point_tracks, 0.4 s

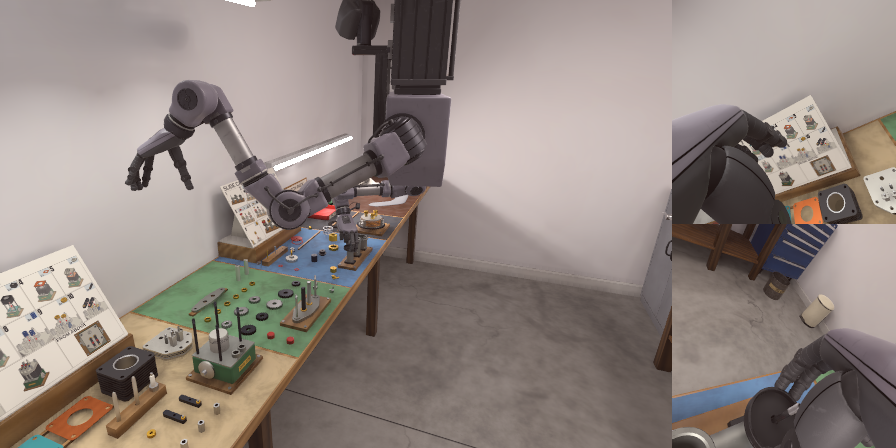R 63 96 1771, -1 94 34, 31 32 -90, 53, tips 15 10 124, 23 78 126, 5 78 125, -12 43 56, -28 41 50. L -402 -93 965, 0 94 35, 99 5 -12, 96, tips 15 12 123, 26 -105 124, 5 -106 125, -16 -106 122, -40 -102 103. Base. Camera 1618, 0 -94 -35
0: (350.2, 218.9, 1.730)
1: (346.9, 242.1, 1.803)
2: (352.6, 248.3, 1.738)
3: (0.015, 0.010, 0.124)
4: (0.023, 0.078, 0.126)
5: (0.005, 0.078, 0.125)
6: (-0.012, 0.043, 0.056)
7: (-0.028, 0.041, 0.050)
10: (156.8, 131.6, 0.924)
11: (187.7, 184.2, 0.959)
12: (141.3, 182.5, 0.972)
13: (0.015, 0.012, 0.123)
14: (0.026, -0.105, 0.124)
15: (0.005, -0.106, 0.125)
16: (-0.016, -0.106, 0.122)
17: (-0.040, -0.102, 0.103)
base: (0.000, 0.000, 0.000)

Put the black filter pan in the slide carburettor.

0: (350.1, 219.9, 1.732)
1: (346.6, 242.7, 1.808)
2: (352.7, 249.5, 1.738)
3: (0.015, 0.007, 0.124)
4: (0.023, 0.081, 0.126)
5: (0.005, 0.081, 0.125)
7: (-0.028, 0.040, 0.051)
